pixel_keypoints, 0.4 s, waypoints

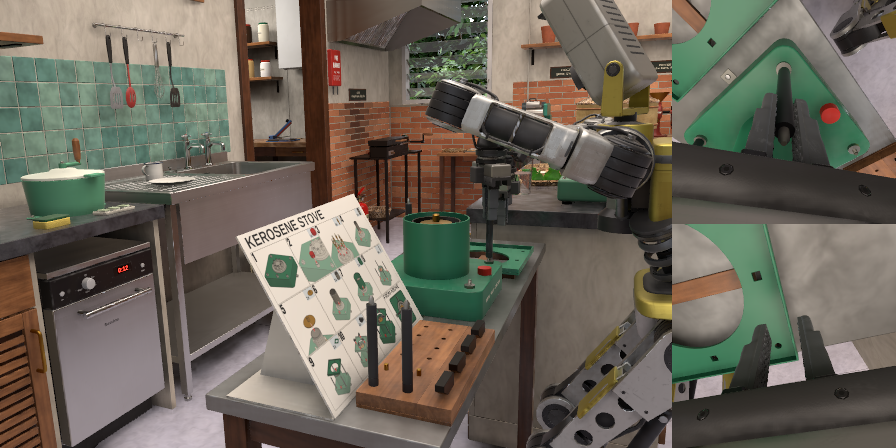R 480 -11 1667, 4 98 20, 45 -20 87, 26. L 362 -23 1361, 3 98 20, 18 19 -97, 15. Base. Camera 1207, -4 -98 -20

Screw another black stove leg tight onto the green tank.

R665431500 L653409501650486507654484494
